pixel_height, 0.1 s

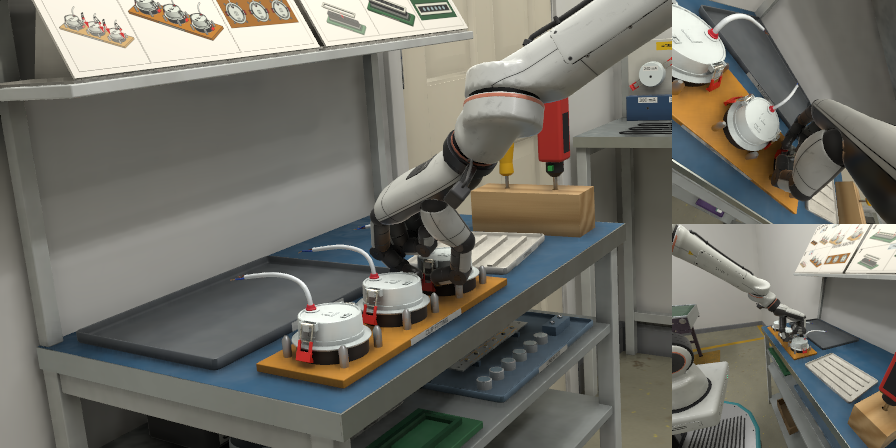R 90 341 1144, 14 94 32, -83 -6 55, 3, tips 25 48 154, 26 82 157, 9 63 96, -14 58 87, -30 57 78. Base. Camera 372, -2 22 98, 100 9 0

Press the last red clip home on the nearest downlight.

R428281030500500500502t500498500i500502500m500500500r500500500l500500501 B500500500
